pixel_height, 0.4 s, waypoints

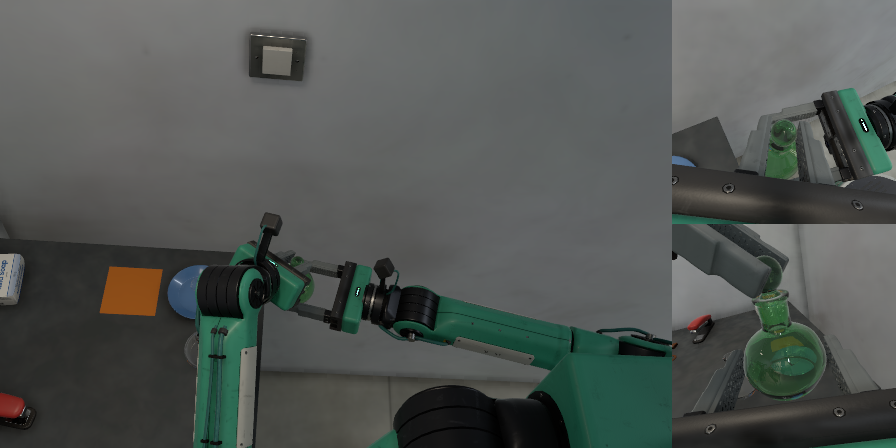R 50 1019 582, -97 8 24, 24 0 97, 72. L 46 944 579, 45 63 63, 82 0 -58, 23. Camera 1168, 9 82 57, 99 -12 0

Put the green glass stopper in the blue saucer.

R295284150500500500490 L296261230500500500478
